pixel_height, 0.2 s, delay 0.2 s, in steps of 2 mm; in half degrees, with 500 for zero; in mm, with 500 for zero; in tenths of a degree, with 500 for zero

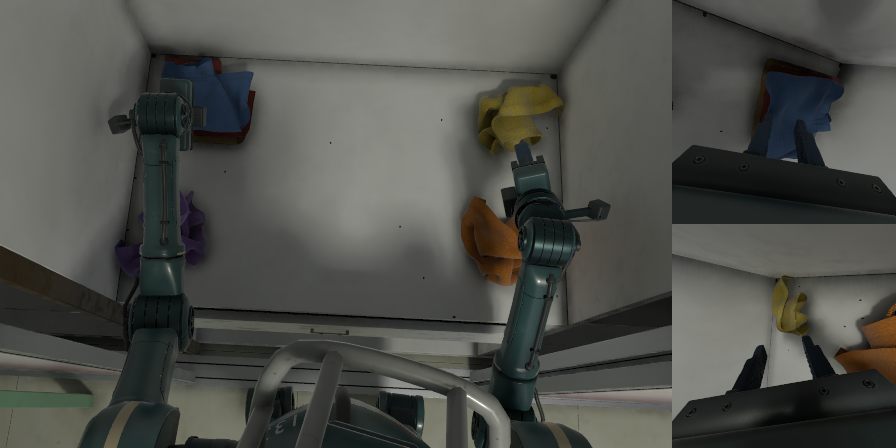R 314 975 371, 10 64 76, 31 71 -63, 50. L -248 1048 491, -3 90 43, 5 -42 90, 30. Base. Camera 1916, 1 96 27, 100 -1 0

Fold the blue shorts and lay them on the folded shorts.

R524165471 L190097439517499500485 B500500500
